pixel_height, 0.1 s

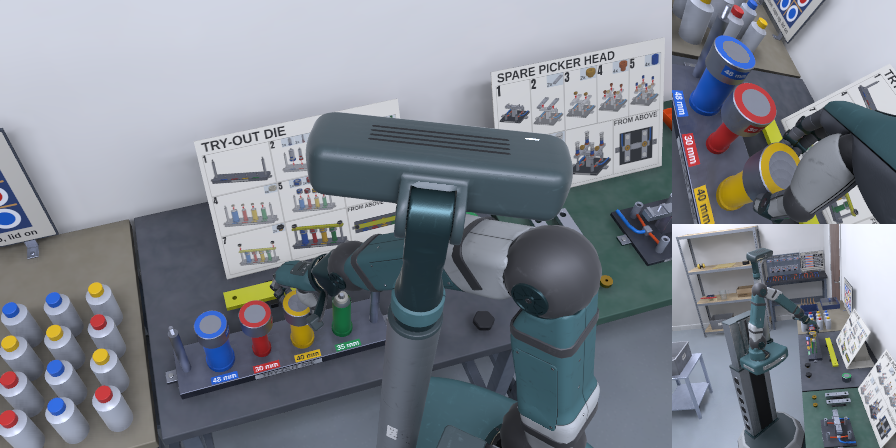R -81 1024 652, 1 100 1, -78 0 63, 51, tips 15 14 124, 21 80 125, 4 79 126. Base. Camera 1166, -1 77 63, 100 1 0

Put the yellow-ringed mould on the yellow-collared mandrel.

R297304143500500500485t500516498i500490499m501494499 B500500500
